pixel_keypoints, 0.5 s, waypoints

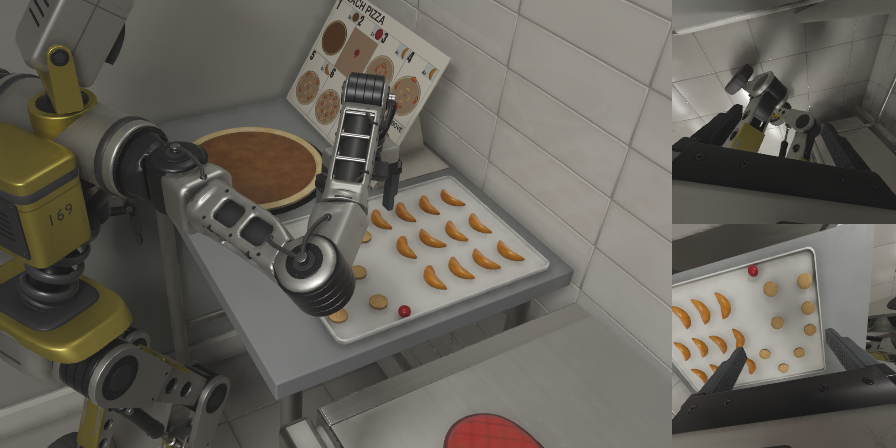R 33 -21 1172, -5 79 61, -88 26 -40, 110. L -495 41 1601, 13 87 47, 99 -14 0, 110. Base. Camera 1722, 4 -79 -62

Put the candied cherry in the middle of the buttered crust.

R549449500558532488527546513 L262454500306520500248532500 B500500500
